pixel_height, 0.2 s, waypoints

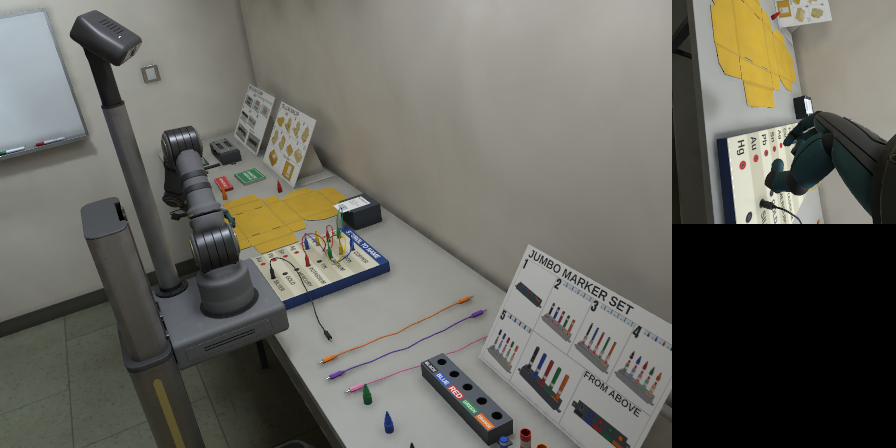R -458 820 1648, 31 93 -22, 58 0 81, 13, tips 14 22 90, 14 58 92, 6 37 62. Base. Camera 981, -6 45 89, 99 14 0

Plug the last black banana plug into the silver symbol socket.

R227234161500500500499t500500500i500501500m500500499 B500486500
